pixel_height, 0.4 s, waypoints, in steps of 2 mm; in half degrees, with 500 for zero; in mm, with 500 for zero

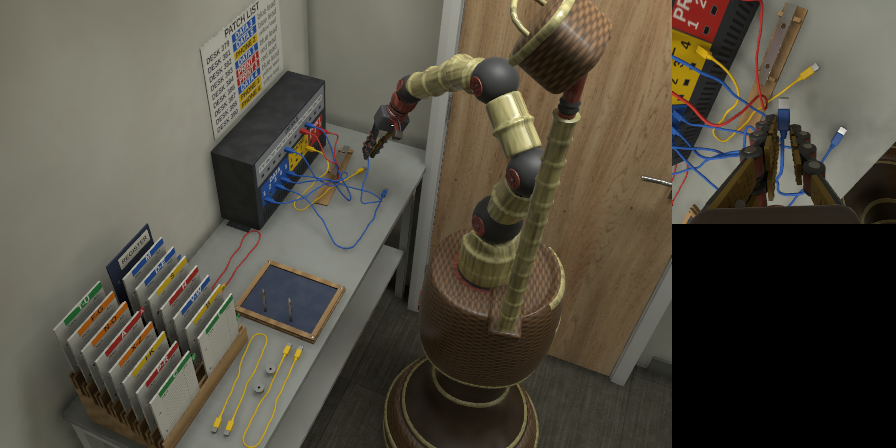R 107 1347 1677, -39 91 11, 91 37 18, 13. Camera 2308, 0 71 71, 100 0 0

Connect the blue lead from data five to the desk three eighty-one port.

R353150510504447486487
